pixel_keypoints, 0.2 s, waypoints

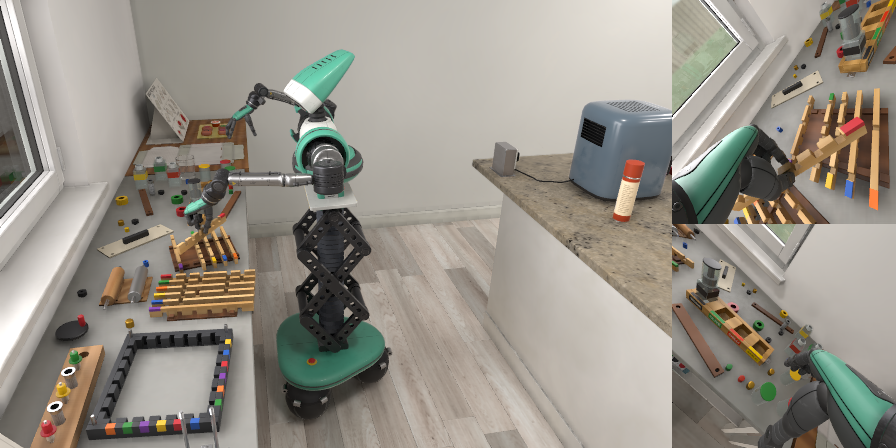R -432 -410 2452, 0 90 44, -95 14 -29, 96, tips 15 -12 123, 21 106 124, 4 106 125, -13 107 122, -28 104 102. L -443 19 1768, 1 90 44, 93 16 -33, 0, tips 15 -36 124, 16 -58 125, 7 -45 63, -10 -42 56, -22 -42 51. Base. Camera 962, -1 -90 -44

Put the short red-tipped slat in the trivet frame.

R404328500 L362457500370508499363506501t500491498i501508498m500500500r500500501l501500500 B499507498
